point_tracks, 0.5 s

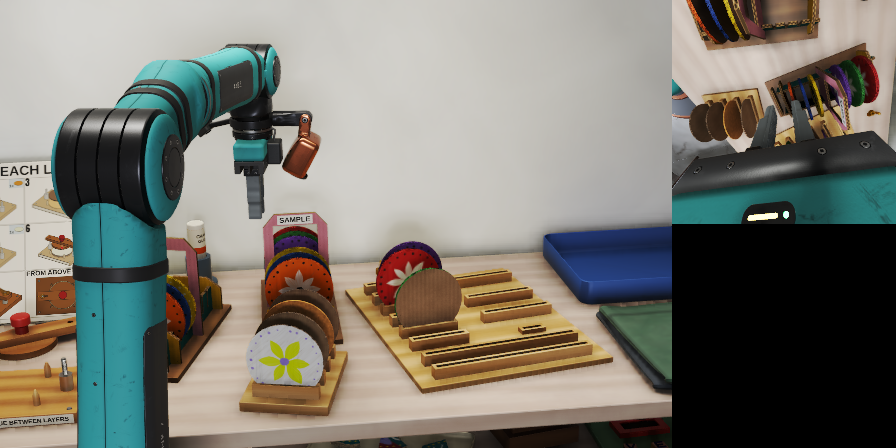R -129 -25 1640, 3 95 32, 6 -32 95, 22. Camera 716, -3 -95 -32
0: (251.7, 135.2, 1.602)
1: (253.8, 211.5, 1.620)
2: (257.3, 203.7, 1.660)

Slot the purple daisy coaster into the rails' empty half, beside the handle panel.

0: (335.6, 129.2, 1.644)
1: (339.3, 203.6, 1.662)
2: (337.2, 196.1, 1.702)
